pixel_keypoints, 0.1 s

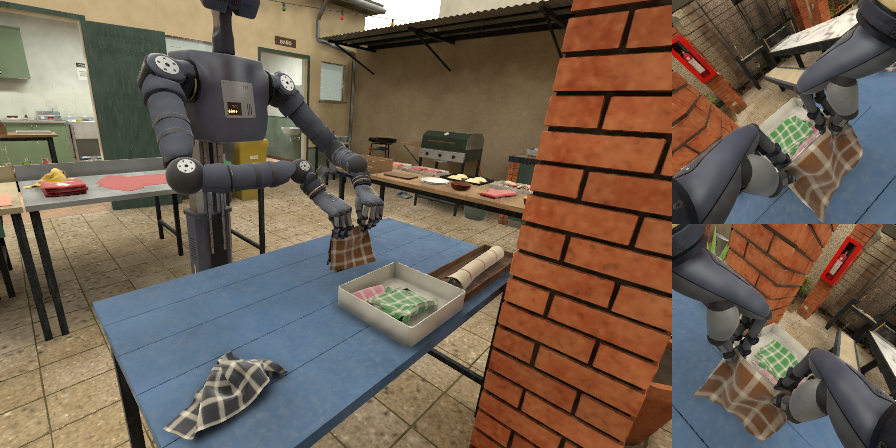R 20 28 1024, 13 92 36, 85 8 -52, 0, tips 15 37 124, 22 50 126, 4 54 124, -11 45 119, -27 49 109. L 87 10 1088, -11 98 16, -47 -19 86, 0, tips 16 -36 125, 21 -51 126, 6 -50 126, -11 -44 119, -28 -49 109. Base. Camera 529, 4 -95 -32

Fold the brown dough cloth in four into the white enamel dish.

R500456499504512497507513502t506539478i497475487m500493497r500500500l499501500 L530447500524502500527504500t505458477i498524488m500512493r500500500l500499500 B500500500
